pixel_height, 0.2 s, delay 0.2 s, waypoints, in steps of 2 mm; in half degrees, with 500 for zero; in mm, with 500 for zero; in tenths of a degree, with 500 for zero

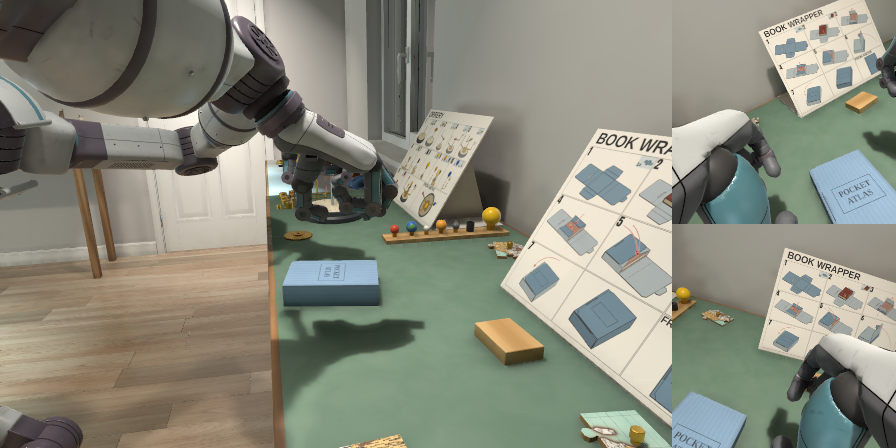R 6 184 636, 1 97 25, 100 0 -4, 26, tips 24 26 133, 25 90 135, 9 54 93. L -37 182 862, 0 97 -26, -100 1 5, 26, tips 24 -26 133, 25 -90 135, 8 -54 93. Base. Camera 1145, -1 28 96, 100 3 0

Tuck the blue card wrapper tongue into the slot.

done
